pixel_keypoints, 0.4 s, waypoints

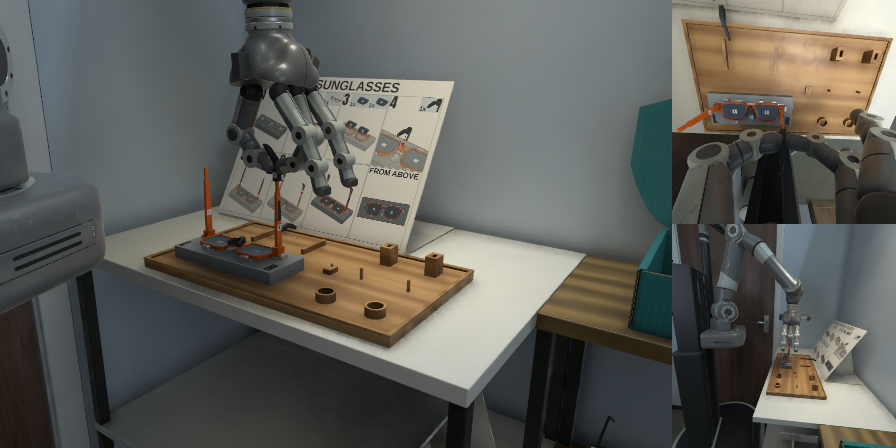R -79 -71 752, 3 97 26, 83 12 -55, 1, tips 0 -14 157, 30 95 176, 0 11 159, -30 95 176. Camera 305, 1 -96 -29

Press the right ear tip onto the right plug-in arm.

R435286501436423499446425503t500521485i500500500m500466473r500500500
